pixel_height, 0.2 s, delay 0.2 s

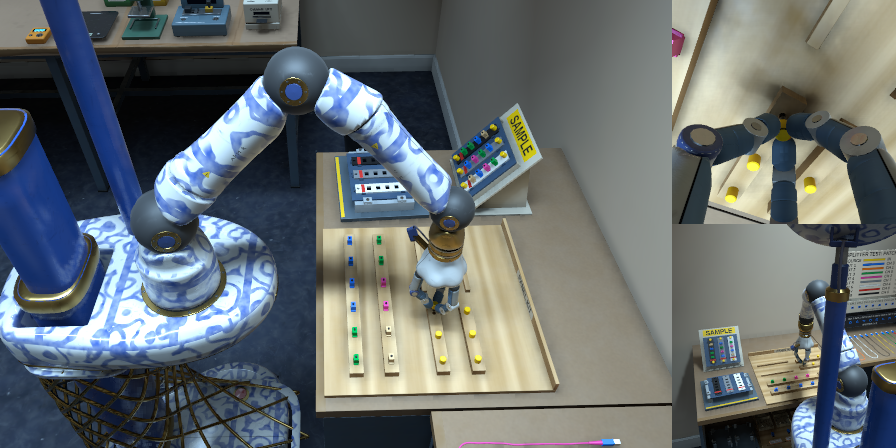R 187 905 680, 1 100 0, 100 -1 3, 7, tips 0 -12 146, 9 5 146, -10 6 147. Base. Camera 962, -1 71 70, 100 1 0

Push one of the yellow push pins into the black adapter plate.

R431263099500500500493t500511494i486492491m514492491 B500500500
